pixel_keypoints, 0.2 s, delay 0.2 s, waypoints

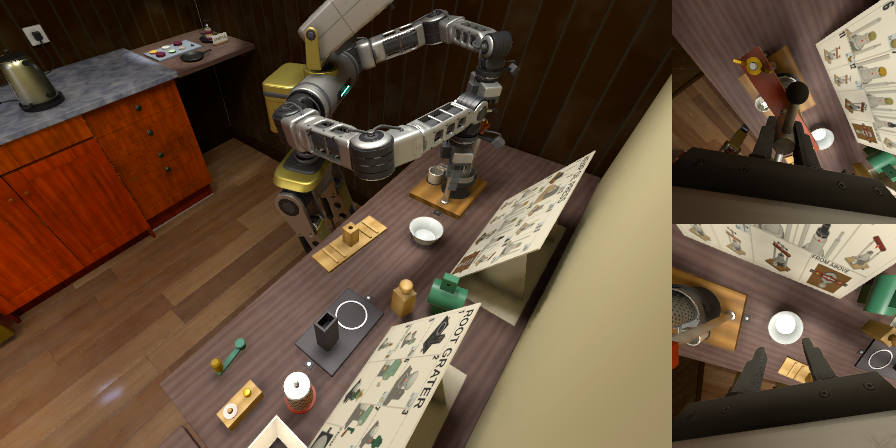R 319 -123 938, 3 70 72, -13 71 -69, 50. L 428 -325 1041, 4 69 73, 9 72 -69, 23. Base. Camera 846, -4 -69 -72

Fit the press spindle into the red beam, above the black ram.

R623376499612420499615444500 L646293515637353517635346510 B500500500
